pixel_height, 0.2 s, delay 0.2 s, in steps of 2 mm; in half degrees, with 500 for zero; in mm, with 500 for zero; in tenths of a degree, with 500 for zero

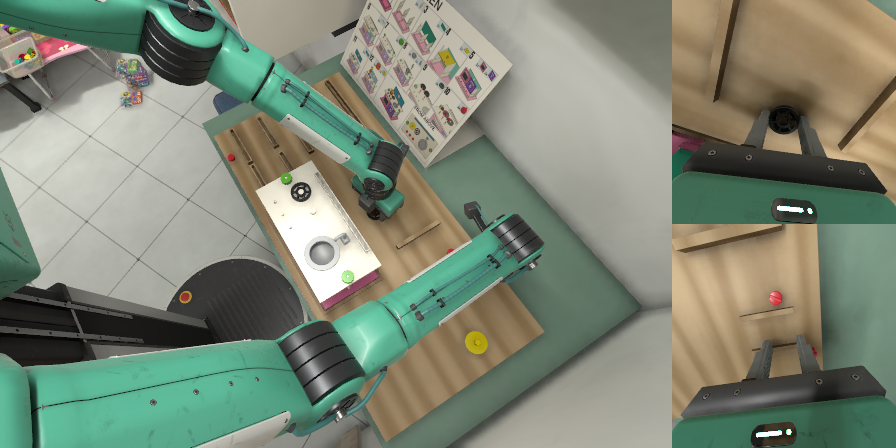R 251 767 174, 0 100 0, 86 0 52, 35. L 51 792 333, 0 100 0, 71 0 -71, 41. Base. Camera 1620, -5 93 35, 100 6 0

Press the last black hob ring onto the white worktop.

R472270427 L375199441500499500490 B500500500
